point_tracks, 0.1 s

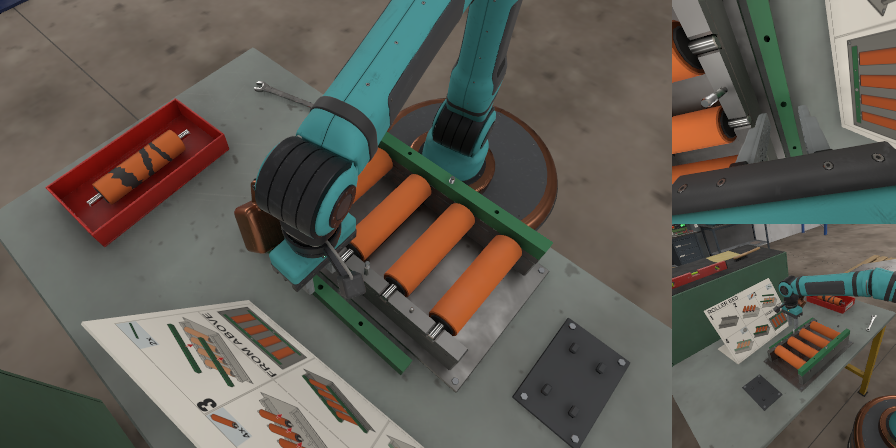R -26 75 629, 2 50 86, -69 63 -35, 36. Camera 650, -2 -50 -86
0: (312.3, 234.8, 0.526)
1: (330.6, 261.4, 0.639)
2: (304.0, 286.9, 0.619)

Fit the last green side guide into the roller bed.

0: (312.8, 237.8, 0.532)
1: (330.8, 263.7, 0.645)
2: (304.4, 288.9, 0.625)
